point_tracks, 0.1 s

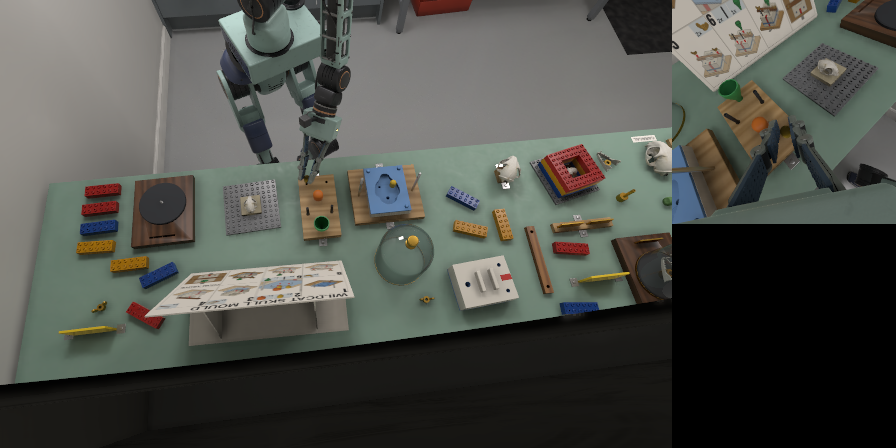R -84 -144 1078, -28 84 47, -92 -37 12, 18. Base. Camera 1028, 3 -36 -93
0: (316.8, 134.4, 1.022)
1: (312.2, 175.9, 1.076)
2: (300.2, 171.3, 1.080)
base: (0.000, 0.000, 0.000)

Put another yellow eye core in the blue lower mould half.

0: (325.4, 130.1, 0.998)
1: (319.7, 172.6, 1.052)
2: (308.5, 168.3, 1.056)
